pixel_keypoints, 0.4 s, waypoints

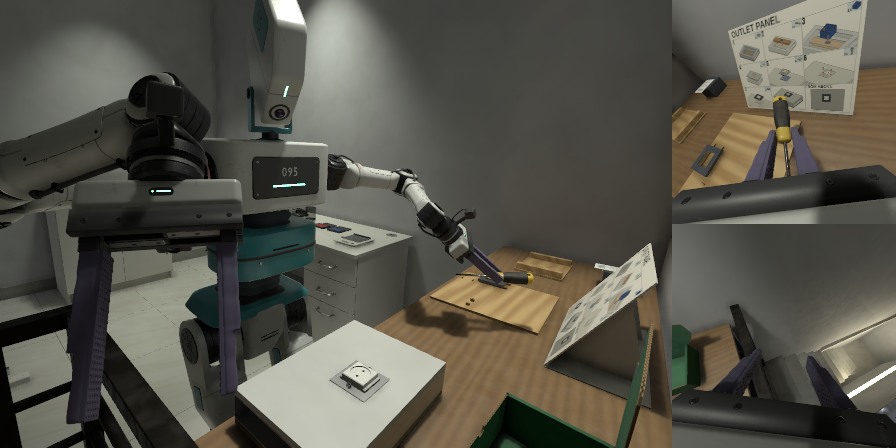R -127 120 243, 17 90 -39, -96 5 -29, 82. L 460 145 962, 75 65 8, -27 42 -87, 26. Base. Camera 1296, 4 -97 -23

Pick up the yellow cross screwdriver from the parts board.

R381490529457664646379707720 L636527417670580389673574363 B500500500
